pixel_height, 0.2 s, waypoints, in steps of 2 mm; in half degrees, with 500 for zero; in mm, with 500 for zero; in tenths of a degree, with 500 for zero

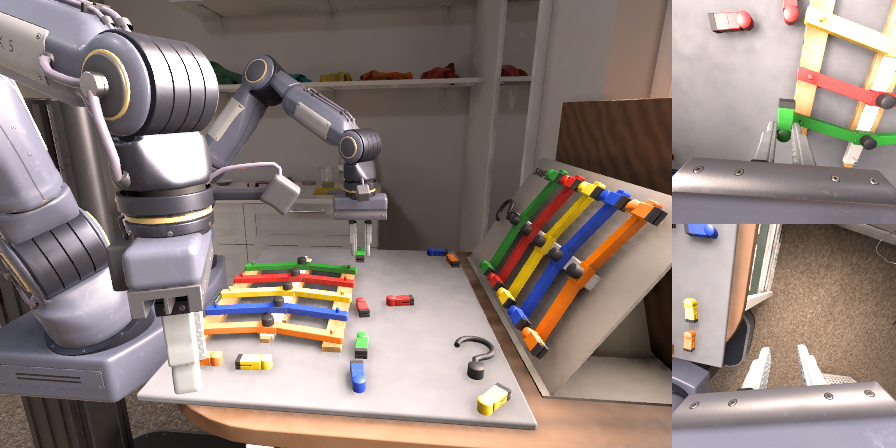R -129 205 297, 0 100 0, 23 0 -97, 34. L 48 291 818, 1 100 0, -100 1 8, 17. Base. Camera 1190, -1 27 96, 100 2 0

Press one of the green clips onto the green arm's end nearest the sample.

R190360492 L349252445500505501483 B500500500
